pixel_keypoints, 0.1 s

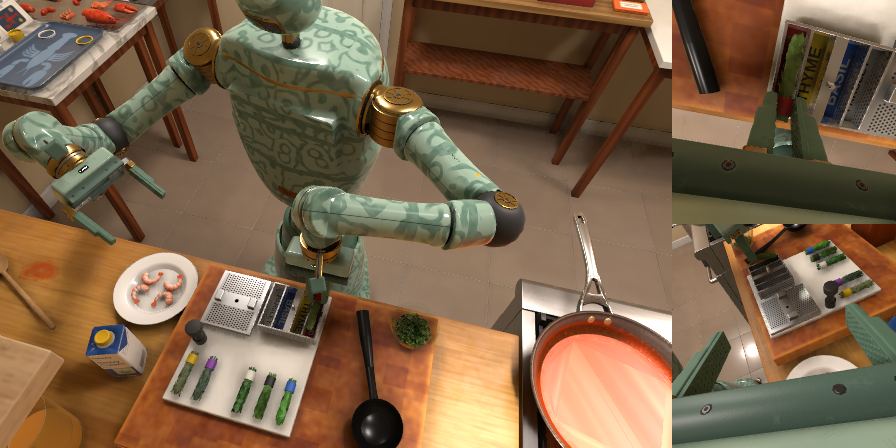R -360 -18 742, 77 63 11, -49 69 -53, 110. L -33 133 780, -6 73 68, -97 -21 15, 15. Base. Camera 1740, 1 -61 -79

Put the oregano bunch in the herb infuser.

R244419500 L483547509474604513488610514 B500500500
